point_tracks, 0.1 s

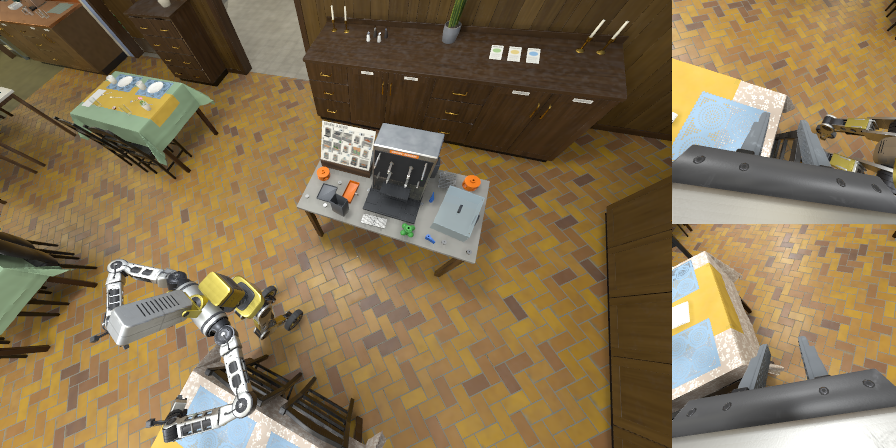R -1117 631 1181, -30 79 53, -79 -52 33, 40. L -770 868 1085, -51 16 84, 29 -89 35, 40. Base. Camera 1571, -12 -40 -91
0: (118.1, 330.4, 1.117)
1: (125.7, 346.7, 1.171)
2: (120.3, 338.8, 1.191)
10: (173.6, 416.3, 0.984)
11: (179.1, 395.1, 1.095)
12: (172.6, 409.6, 1.074)
base: (0.000, 0.000, 0.000)

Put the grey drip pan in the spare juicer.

0: (118.1, 330.3, 1.116)
1: (125.7, 346.6, 1.170)
2: (120.3, 338.7, 1.190)
10: (173.6, 416.3, 0.983)
11: (179.2, 395.1, 1.094)
12: (172.5, 409.6, 1.074)
base: (-0.047, 0.002, -0.096)
